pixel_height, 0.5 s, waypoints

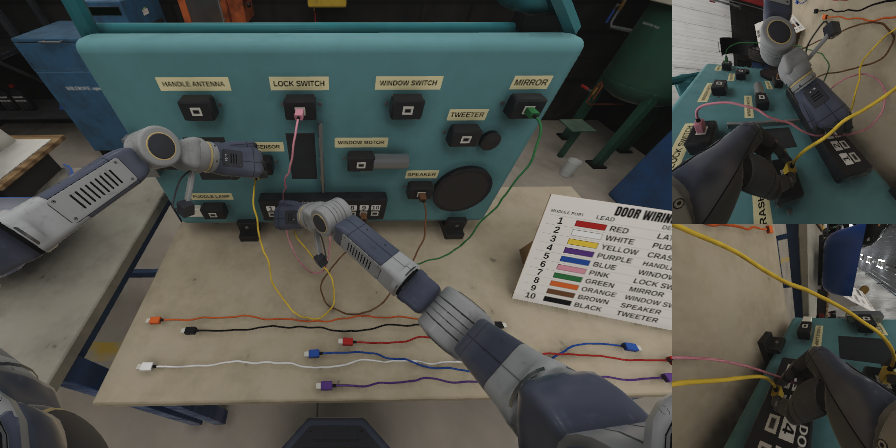R -121 576 532, 0 70 71, -100 2 -2, 4, tips 16 33 124, 18 59 126, 6 45 63, -10 43 56, -22 42 51. L -194 413 534, -1 73 69, -100 2 -4, 4, tips 15 -33 125, 18 -58 126, 7 -45 63, -10 -43 56, -22 -42 51. Base. Head 0 48. Camera 710, 0 74 67, 100 0 0

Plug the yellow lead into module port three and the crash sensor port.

R294216135500499504496t503531487i504471486m500500500r500500500l501499501 L255170298498502501496t502468486i503529485m500500500r500500500l501500500 B500500500 E501500
